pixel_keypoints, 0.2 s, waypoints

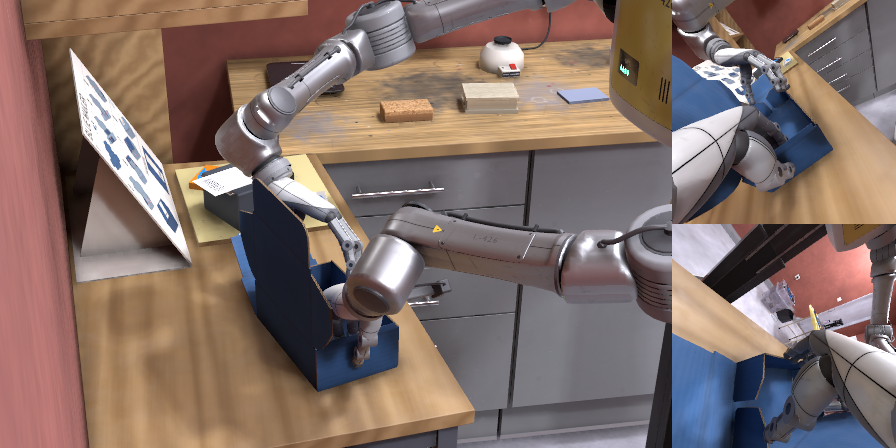R -34 73 1627, -2 100 4, 98 3 -19, 104, tips 9 -7 133, 24 113 135, 6 113 135, -11 113 132. L 25 182 1492, -2 85 53, 41 49 -77, 13, tips 17 -38 133, 25 -68 135, 7 -67 135, -11 -66 131. Base. Camera 911, -1 -88 -47

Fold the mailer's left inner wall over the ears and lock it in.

R480463502443575502510582504t500501501i499496501m503493502r500500500 L523594494520697503514684496t501472488i497519493m499509497r500504499 B500500500
